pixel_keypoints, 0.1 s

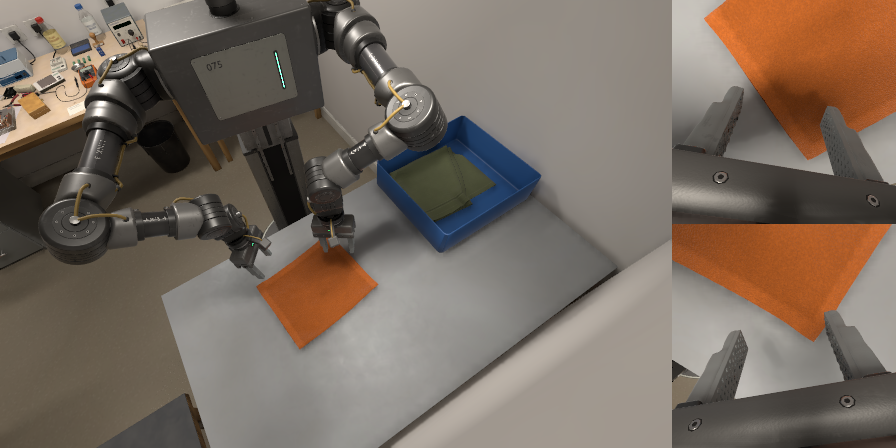R -211 116 984, 31 58 75, -15 81 -56, 66. L 8 69 973, 15 66 74, -98 -1 21, 66. Camera 996, -9 -53 -85

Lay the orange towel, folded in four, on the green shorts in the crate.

R415521510439536508428573511 L495509485487549485516547491
